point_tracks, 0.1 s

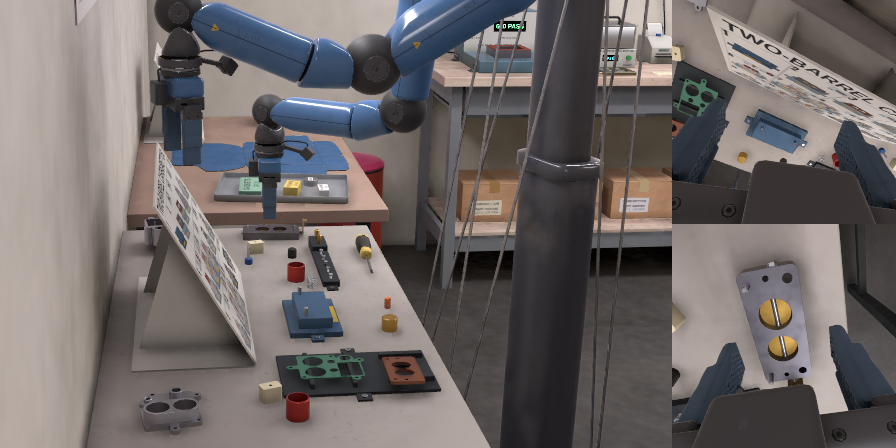R -151 -35 2398, -2 96 30, -9 -30 95, 74. L -250 -120 1721, -2 95 30, -43 -28 86, 94. Base. Camera 746, 2 -95 -30
0: (268.2, 155.7, 2.362)
1: (268.9, 213.3, 2.353)
2: (267.7, 201.6, 2.443)
10: (179.3, 75.3, 1.685)
11: (170.7, 141.6, 1.770)
12: (191.9, 156.7, 1.671)
base: (0.000, 0.000, 0.000)

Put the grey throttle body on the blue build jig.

0: (270.1, 165.9, 2.365)
1: (270.7, 223.5, 2.356)
2: (269.5, 211.4, 2.445)
10: (179.2, 75.4, 1.685)
11: (170.6, 141.6, 1.770)
12: (191.9, 156.8, 1.671)
